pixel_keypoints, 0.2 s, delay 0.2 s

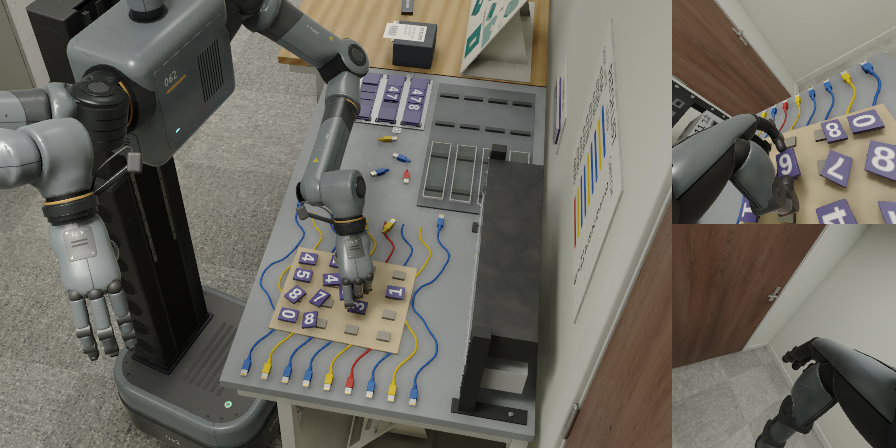R -290 111 1016, 1 68 73, 31 69 -65, 96, tips 17 -13 122, 29 106 123, 6 107 125, -18 107 121. L 27 141 1575, 2 69 73, -21 -71 67, 18, tips 17 -22 108, 26 -70 109, 6 -44 68, -13 -40 60. Base. Camera 1296, -1 -68 -73

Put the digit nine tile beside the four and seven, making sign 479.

R258534500274575500285676500 L534478546530530540535541548t501493498i500506498m500500496r500499497 B500500500
